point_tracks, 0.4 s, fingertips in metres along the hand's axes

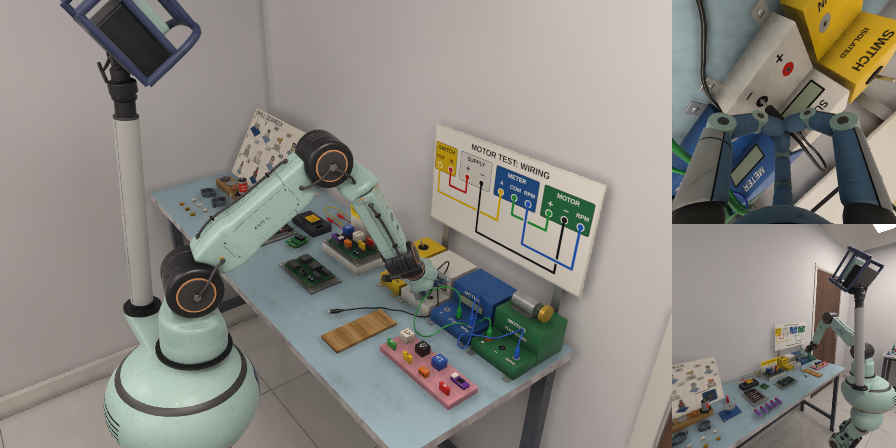R 266 169 1594, 42 34 84, 44 -89 14, 2, tips 0 -8 129, 9 3 132, -9 3 132. Base. Camera 998, -2 -88 -48
0: (417.2, 272.1, 1.493)
1: (428.5, 287.1, 1.593)
2: (431.8, 280.0, 1.596)
3 thumb: (0.000, -0.008, 0.129)
4 index: (0.009, 0.003, 0.132)
5 middle: (-0.009, 0.003, 0.132)
base: (0.000, 0.000, 0.000)

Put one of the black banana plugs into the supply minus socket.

0: (417.6, 272.2, 1.494)
1: (429.1, 286.9, 1.593)
2: (432.1, 280.4, 1.596)
3 thumb: (0.000, -0.007, 0.129)
4 index: (0.000, 0.000, 0.126)
5 middle: (-0.001, 0.001, 0.126)
